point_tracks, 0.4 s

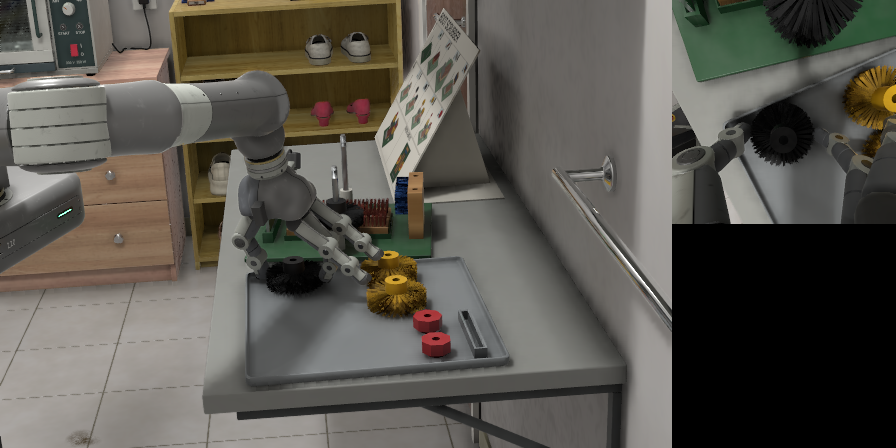R -64 67 1708, 19 83 52, 92 3 -38, 82, tips 0 -56 176, 30 124 157, 0 50 178, -30 124 157. Camera 690, -5 -94 -35
0: (275.8, 200.7, 1.646)
1: (263.1, 265.4, 1.728)
2: (324.1, 268.2, 1.689)
3: (0.000, -0.056, 0.176)
4: (0.030, 0.124, 0.157)
5: (0.000, 0.050, 0.178)
6: (-0.030, 0.124, 0.157)

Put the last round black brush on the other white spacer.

0: (275.7, 200.4, 1.646)
1: (268.2, 265.4, 1.725)
2: (318.6, 267.7, 1.692)
3: (0.000, -0.034, 0.173)
4: (0.030, 0.111, 0.168)
5: (0.000, 0.018, 0.172)
6: (-0.030, 0.112, 0.167)
